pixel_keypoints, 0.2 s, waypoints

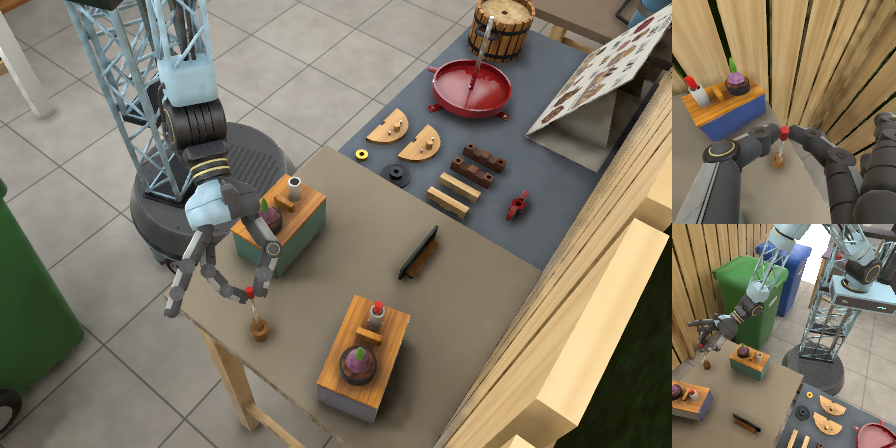R -137 100 830, 31 95 -3, -91 29 -28, 7, tips 0 -16 175, 30 118 163, 0 14 177, -30 118 162. Camera 901, 2 -58 -82

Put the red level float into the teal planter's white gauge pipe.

R387466474418574473405579475t500508497i500492506m500486495r500492506
